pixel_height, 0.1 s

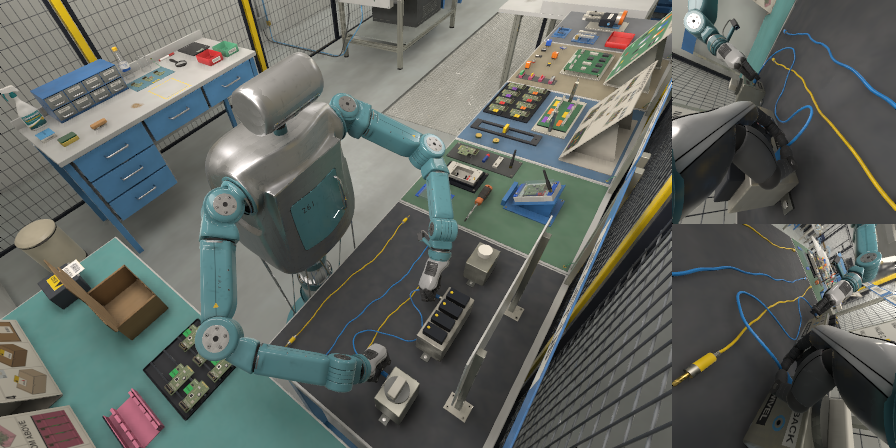R -2 1018 354, 25 95 -17, 56 0 83, 0, tips 19 38 106, 19 53 108, 7 45 63. L 177 1023 578, 22 96 -17, 59 1 80, 0, tips 19 -38 105, 19 -52 108, 7 -45 63. Base. Camera 1056, -9 74 66, 99 13 0

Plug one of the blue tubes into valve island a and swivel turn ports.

R381371039t502519486i504480485m500500500 L434296035500500500501t502479487i504518485m500500500 B500500500
